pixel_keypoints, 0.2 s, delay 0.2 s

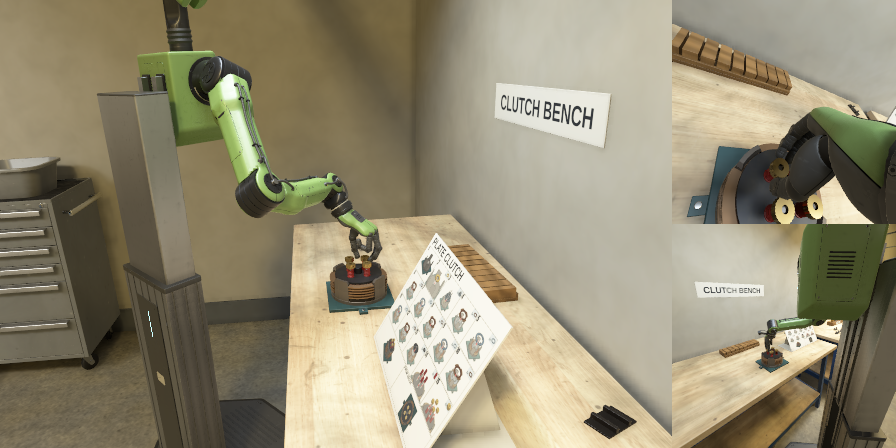R 82 90 1393, 3 94 33, 91 12 -39, 27, tips 14 25 125, 23 67 126, 6 68 125, -10 40 66. Base. Camera 646, -5 -95 -32

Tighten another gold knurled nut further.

R527488500522545500534549502t501505500i500495500m500496500r500500500 B500500500
